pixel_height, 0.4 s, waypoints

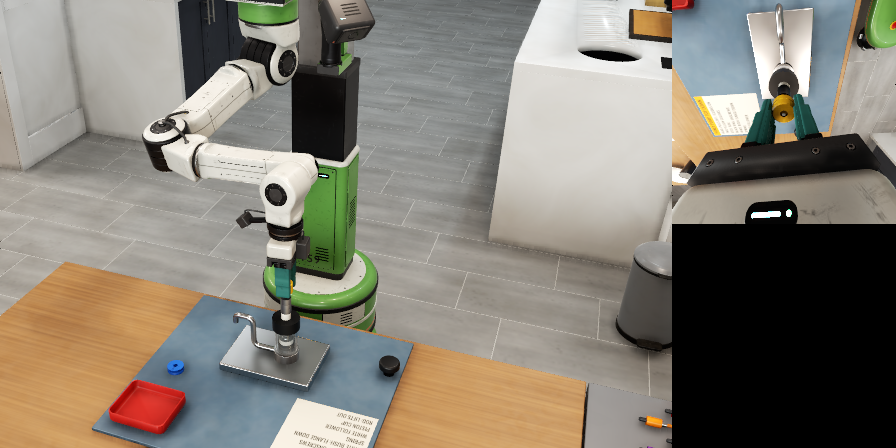R -80 868 1225, 0 100 0, 21 0 98, 29. Base. Camera 1078, 1 51 86, 100 -2 0

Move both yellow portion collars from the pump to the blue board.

R294269247500501500471 B500500500
